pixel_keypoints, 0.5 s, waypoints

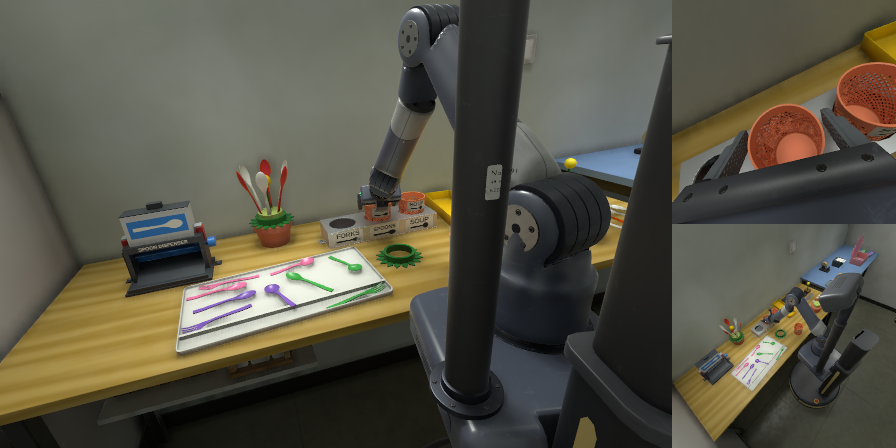R 129 -63 1082, 2 25 97, 99 -10 1, 95. Base. Camera 468, -9 -91 -39

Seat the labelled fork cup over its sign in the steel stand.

R545442482521467484561460483
